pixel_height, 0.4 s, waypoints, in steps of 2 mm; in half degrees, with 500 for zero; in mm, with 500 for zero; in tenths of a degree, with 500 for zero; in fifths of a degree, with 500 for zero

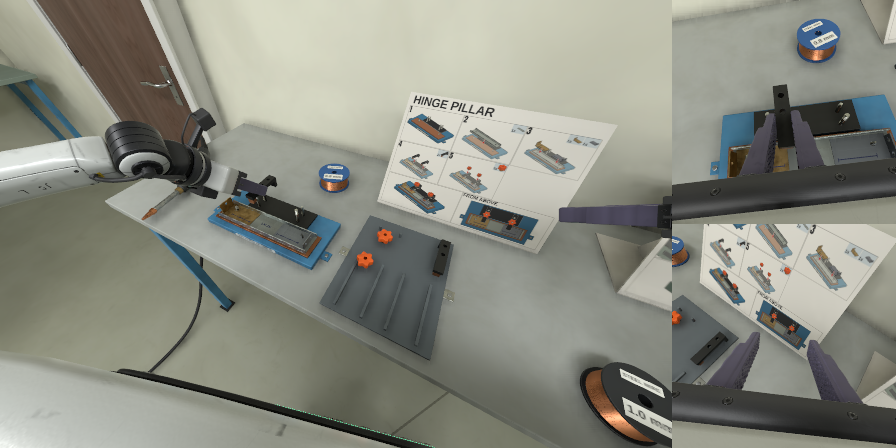R 422 263 259, -4 71 71, 100 0 5, 68. L -198 358 442, 30 74 60, 89 0 -45, 21. Base. Head 12 48. Camera 1327, 0 74 67, 100 0 0

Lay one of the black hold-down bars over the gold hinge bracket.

R591213532500500500500 L247189478500501501479 B500500500 E500500
